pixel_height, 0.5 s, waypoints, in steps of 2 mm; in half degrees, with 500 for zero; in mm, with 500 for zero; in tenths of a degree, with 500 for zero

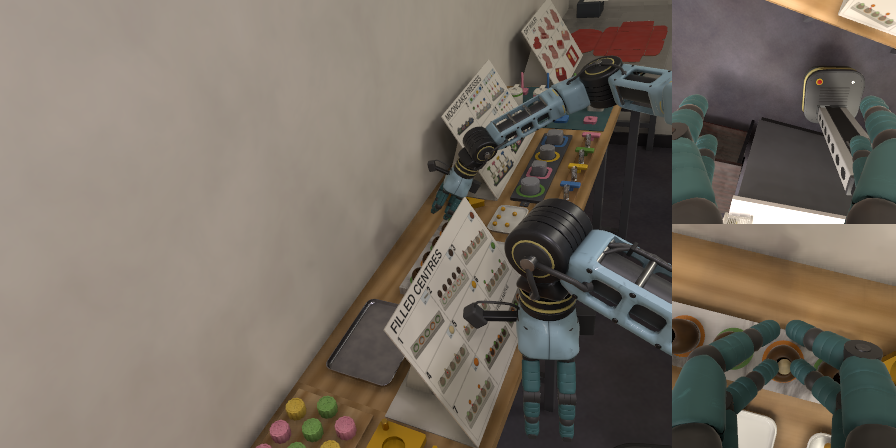R 114 874 1268, -48 87 13, 27 0 96, 3, tips 19 -10 130, 19 9 130, -19 13 131, -19 -12 131. L 145 598 464, 0 100 0, 23 0 97, 112, tips 19 66 131, 19 -66 131, -19 -66 131, -19 66 131. Base. Camera 1823, -11 56 82, 98 19 0

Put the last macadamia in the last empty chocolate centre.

R442215464501501500501t500500500i500500500m500497499r500503499 L545381612 B500500500
